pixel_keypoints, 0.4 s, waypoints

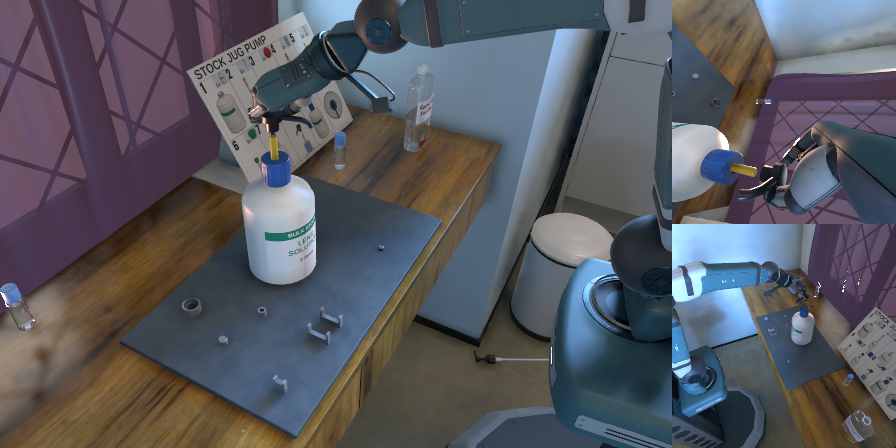R -97 -165 848, -28 21 94, -91 26 -33, 16, tips 15 26 124, 15 68 125, 6 45 62. Base. Camera 721, 0 -78 -63

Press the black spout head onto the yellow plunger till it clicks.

R452307519443355513431359519t502523493i504478493m500500500 B500500500
